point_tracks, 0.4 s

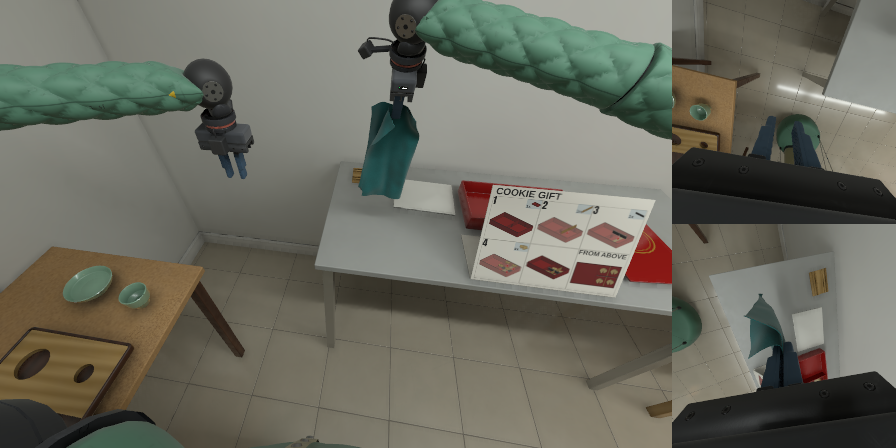R 145 -270 669, 4 45 89, 14 -89 44, 2. L -248 -129 696, 1 69 72, 99 10 -10, 24. Base. Head 9 46. Camera 1566, 0 -69 -72
0: (404.5, 62.4, 0.562)
1: (395.3, 113.8, 0.664)
2: (395.7, 107.3, 0.674)
10: (221.1, 126.2, 0.609)
11: (244.0, 172.1, 0.693)
12: (227.2, 170.7, 0.698)
base: (0.000, 0.000, 0.000)
head: (0.149, 0.798)

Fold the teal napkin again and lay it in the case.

0: (414.4, -6.3, 0.506)
1: (402.7, 64.0, 0.602)
2: (402.8, 59.2, 0.612)
10: (220.6, 126.2, 0.608)
11: (243.5, 172.2, 0.693)
12: (226.7, 170.8, 0.697)
head: (0.148, 0.798)
